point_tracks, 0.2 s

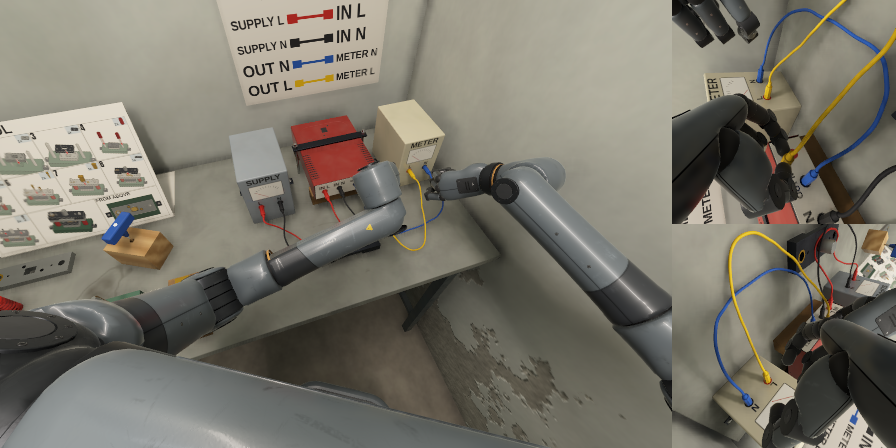R 273 -112 694, 6 -41 91, -93 30 20, 28, tips 17 16 108, 27 76 109, 6 44 75, -13 40 67. L 86 -101 721, -42 -5 90, -86 32 -39, 0, tips 17 -34 108, 25 -56 109, 6 -46 63, -14 -43 56. Base. Head 12 55. Camera 634, 0 -58 -82
0: (461.0, 193.4, 0.585)
1: (453.9, 175.2, 0.689)
2: (434.6, 181.6, 0.699)
3: (0.017, 0.016, 0.108)
4: (0.027, 0.076, 0.109)
5: (0.006, 0.044, 0.075)
6: (-0.013, 0.040, 0.067)
10: (396.7, 180.0, 0.612)
11: (364.7, 185.2, 0.717)
12: (371.0, 183.1, 0.725)
13: (0.017, -0.034, 0.108)
14: (0.025, -0.056, 0.109)
15: (0.006, -0.046, 0.063)
16: (-0.014, -0.043, 0.056)
base: (0.000, 0.000, 0.000)
head: (0.207, 0.956)

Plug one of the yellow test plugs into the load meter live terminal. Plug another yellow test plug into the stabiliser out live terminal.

0: (461.3, 193.4, 0.585)
1: (454.3, 175.2, 0.689)
2: (434.8, 181.7, 0.699)
4: (0.027, 0.077, 0.109)
6: (-0.013, 0.040, 0.066)
10: (404.6, 178.0, 0.615)
11: (371.6, 183.5, 0.719)
12: (377.8, 181.5, 0.727)
13: (0.020, -0.044, 0.103)
14: (0.024, -0.046, 0.102)
15: (0.006, -0.045, 0.063)
base: (0.000, 0.000, -0.001)
head: (0.206, 0.955)
